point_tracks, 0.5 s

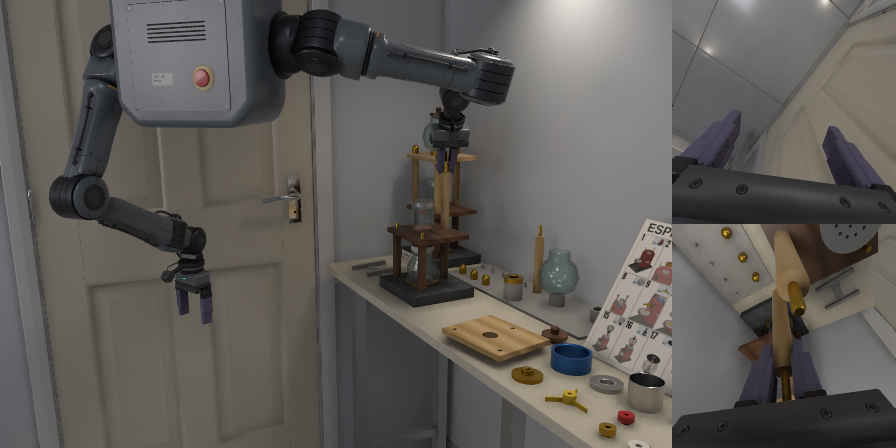R 296 -153 1703, -1 82 57, -99 5 -9, 21. L -381 244 1699, 2 97 22, -74 -14 66, 94. Base. Camera 1357, -2 -97 -22
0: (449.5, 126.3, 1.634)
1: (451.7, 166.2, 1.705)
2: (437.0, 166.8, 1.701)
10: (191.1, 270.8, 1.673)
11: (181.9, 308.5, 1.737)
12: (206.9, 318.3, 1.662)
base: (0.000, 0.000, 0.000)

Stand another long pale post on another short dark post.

0: (412.8, 122.1, 1.590)
1: (408.0, 163.7, 1.659)
2: (401.1, 164.1, 1.652)
10: (190.9, 270.8, 1.673)
11: (181.7, 308.5, 1.737)
12: (206.8, 318.3, 1.662)
